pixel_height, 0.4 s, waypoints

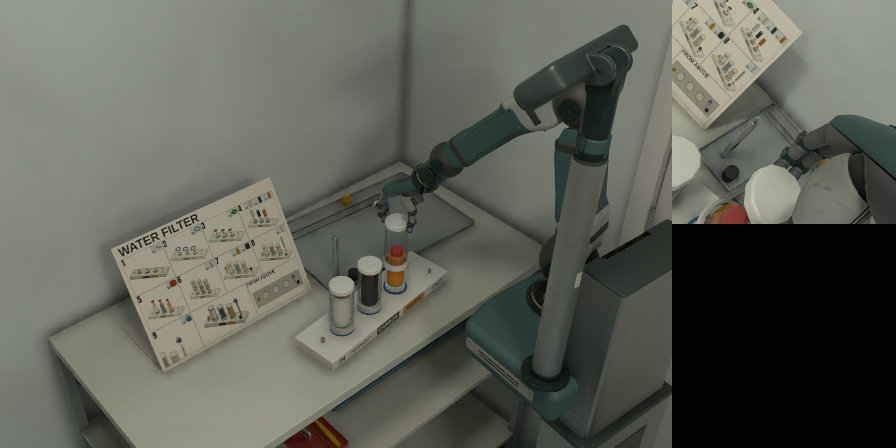R 128 1149 1510, 0 100 -2, -72 1 69, 51, tips 14 13 125, 24 79 125, 7 79 126. Base. Camera 1378, -1 61 79, 100 1 0

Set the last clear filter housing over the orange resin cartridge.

R395236184500500500485t501521497i499490499m500489498
